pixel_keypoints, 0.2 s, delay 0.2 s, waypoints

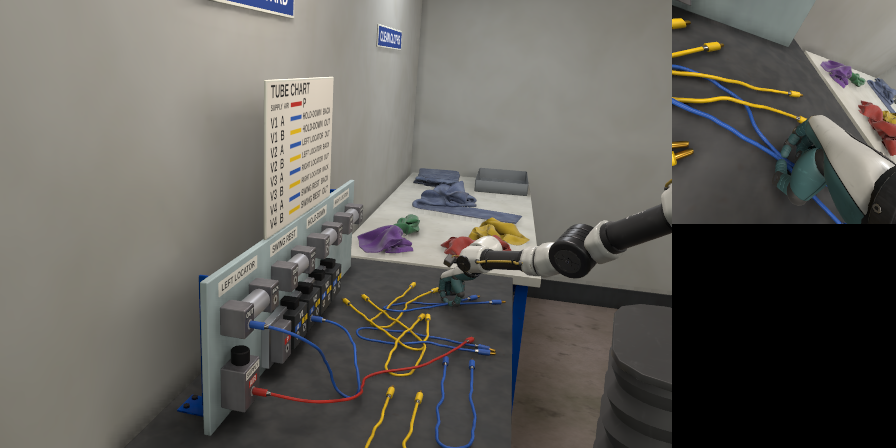R 327 236 1727, -8 97 24, -43 -25 87, 0, tips 19 34 108, 19 52 109, 7 45 64, -10 42 57, -22 41 52. Base. Camera 1510, 3 -96 -26

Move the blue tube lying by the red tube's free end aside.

R616562500615624495607617506t498489499i498520498m500499509r500498507l501498507 B500500500
